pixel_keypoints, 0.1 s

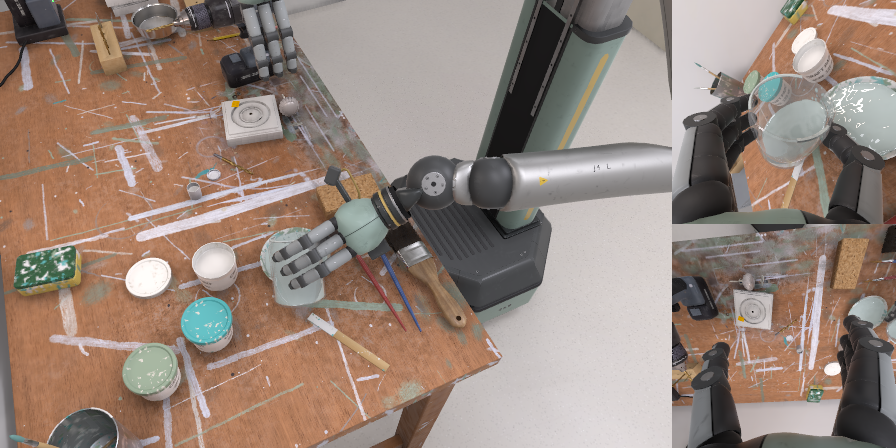R -120 -298 862, 0 58 82, 41 74 -53, 126, tips 0 -75 145, 23 74 147, 0 74 147, -23 74 147. L -58 57 803, -84 49 23, 16 -16 97, 71, tips 0 49 145, 23 -38 147, 0 -39 146, -23 -39 147. Camera 788, 0 -58 -81

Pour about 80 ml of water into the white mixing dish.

R416129500412189500441264500 L529494486466532486455560508t500464493i500518497m500520497r500520497
